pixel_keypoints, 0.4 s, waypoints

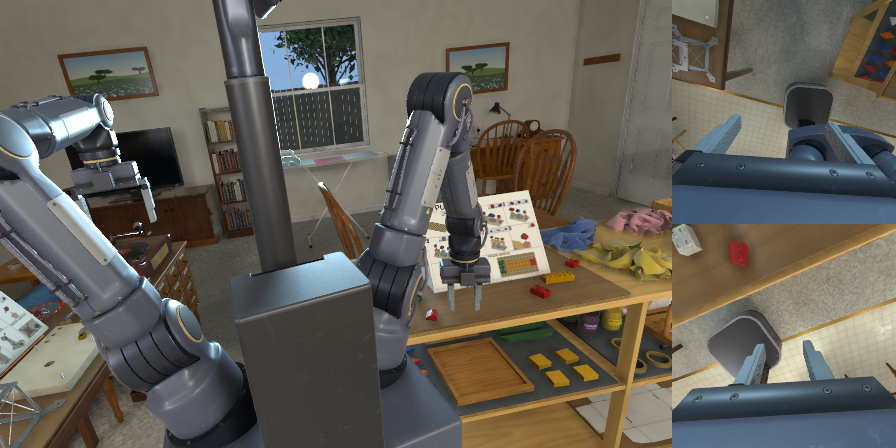R 323 203 907, 11 94 33, 98 -5 -18, 48. L -459 -5 771, 11 94 33, 94 -20 27, 110. Base. Camera 661, -11 -94 -33

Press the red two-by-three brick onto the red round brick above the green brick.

R626554500 L269412500 B444390571
